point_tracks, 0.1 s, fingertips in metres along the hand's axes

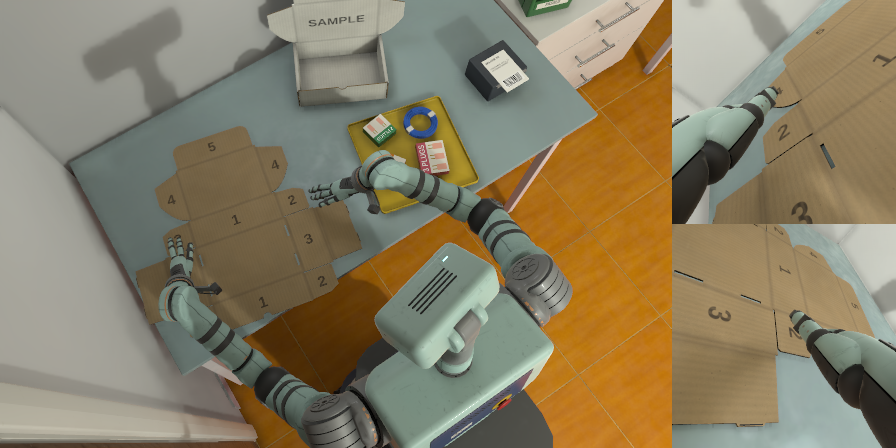R 20 -52 1531, 7 45 89, -96 -21 18, 23, tips 47 87 63, 22 118 85, 3 128 86. L -363 115 1495, 7 17 98, 47 86 -19, 24, tips 46 -87 63, 22 -119 84, 3 -129 85. Base. Camera 2256, -2 -34 -94
0: (339.9, 178.5, 1.424)
1: (350.9, 204.6, 1.527)
2: (334.6, 201.2, 1.535)
3 thumb: (0.047, 0.087, 0.063)
4 index: (0.022, 0.118, 0.085)
5 middle: (0.003, 0.128, 0.086)
10: (173.6, 263.8, 1.377)
11: (193.6, 276.8, 1.491)
12: (186.1, 261.3, 1.499)
13 thumb: (0.046, -0.087, 0.063)
14 index: (0.022, -0.119, 0.084)
15 middle: (0.003, -0.129, 0.085)
base: (0.000, 0.000, 0.000)

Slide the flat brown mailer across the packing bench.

0: (340.8, 184.8, 1.458)
1: (351.7, 209.7, 1.561)
2: (335.7, 206.2, 1.568)
4 index: (0.023, 0.120, 0.082)
10: (162.5, 272.3, 1.402)
11: (182.9, 284.4, 1.516)
12: (175.5, 269.0, 1.524)
14 index: (0.023, -0.121, 0.081)
